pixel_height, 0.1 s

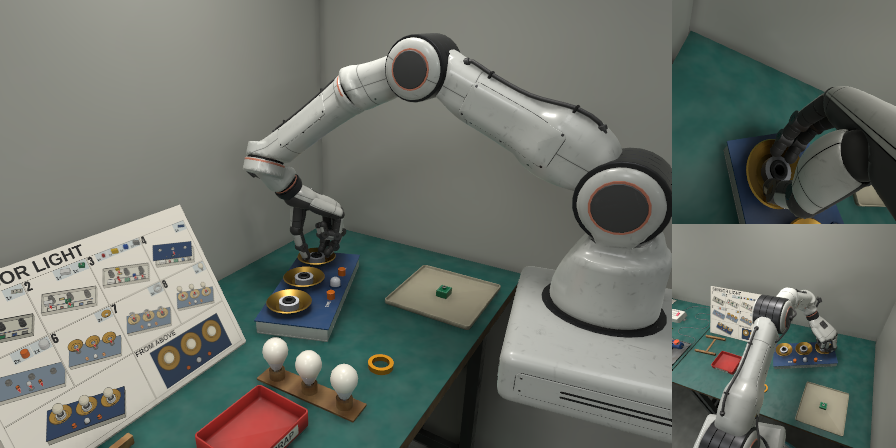R -56 532 1141, -1 100 0, 84 1 55, 31, tips 22 38 177, 34 90 178, 9 92 177, -14 58 89, -31 57 80. Base. Camera 594, 0 37 93, 100 1 0

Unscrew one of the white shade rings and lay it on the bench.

R315250062501456499485t500507499i499498499m500498499r500500500l500500500 B500500500
